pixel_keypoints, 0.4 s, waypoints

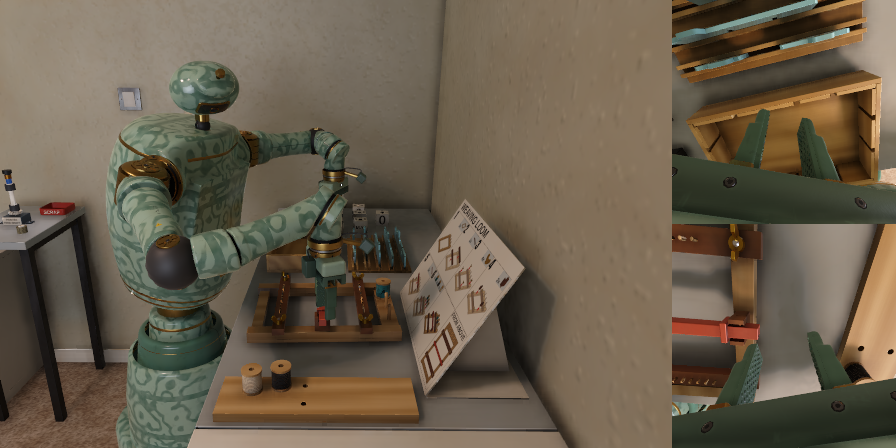R -22 170 1018, 0 95 33, 34 31 -89, 48. L -7 -19 1527, -1 95 32, -45 29 -85, 30. Base. Camera 602, 1 -95 -32

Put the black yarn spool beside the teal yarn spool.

R441597373442671383445703372 L497433500493493500500486500 B500500500
